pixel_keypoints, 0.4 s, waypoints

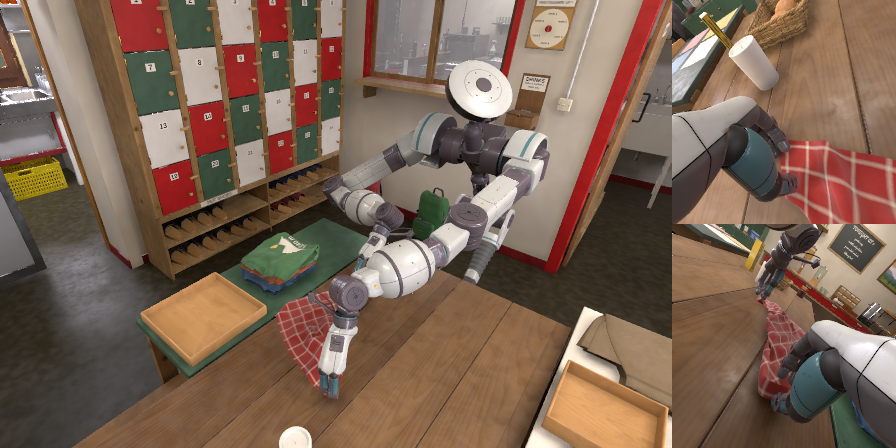R 110 201 1373, -18 93 31, -59 15 -79, 25, tips 22 35 153, 30 81 155, 6 80 154. L -10 419 1020, 1 79 62, 20 -61 77, 35, tips 21 -30 153, 30 -86 155, 6 -86 154. Base. Camera 902, 2 -86 -51

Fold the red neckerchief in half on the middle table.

R536536500533578503525584496t500493500i500506499m500507501 L495692502498713505493746499t500500500i501497501m500499500 B500500500
